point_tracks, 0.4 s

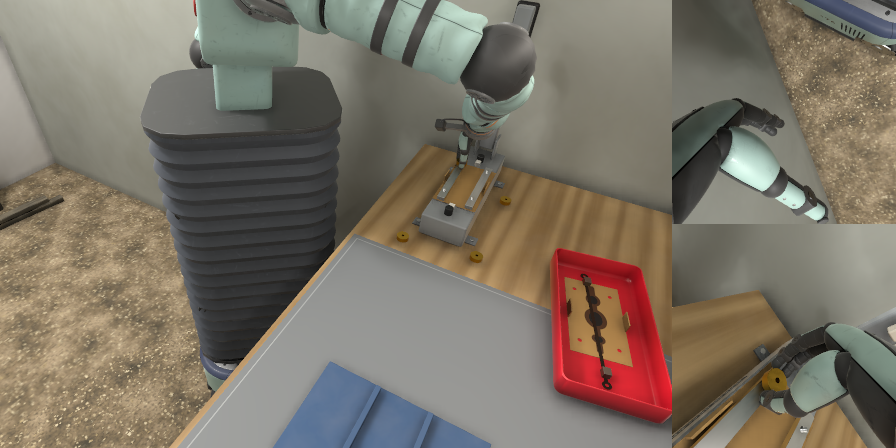R 289 -146 1015, -4 77 64, 27 -61 75, 24, tips 13 21 105, 20 59 105, 6 58 105. L -349 -144 1510, -75 38 55, -66 -49 -57, 81, tips 13 10 103, 18 -89 104, 3 -89 105. Base. Camera 1366, 3 -77 -64
0: (473.5, 110.4, 0.939)
1: (460.7, 164.2, 0.999)
2: (461.8, 154.5, 1.032)
3: (0.013, 0.021, 0.105)
4: (0.020, 0.059, 0.105)
5: (0.006, 0.058, 0.105)
10: (255.2, 164.8, 1.444)
11: (220.3, 172.6, 1.481)
12: (243.9, 188.6, 1.538)
13: (0.013, 0.010, 0.103)
14: (0.018, -0.089, 0.104)
15: (0.003, -0.089, 0.105)
base: (0.000, 0.000, 0.000)

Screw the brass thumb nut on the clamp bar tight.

0: (473.2, 110.7, 0.940)
1: (460.1, 162.0, 1.008)
2: (461.6, 157.1, 1.025)
3: (0.016, 0.049, 0.095)
4: (0.019, 0.045, 0.102)
5: (0.005, 0.045, 0.100)
10: (255.1, 164.8, 1.444)
11: (220.3, 172.6, 1.481)
12: (243.9, 188.6, 1.538)
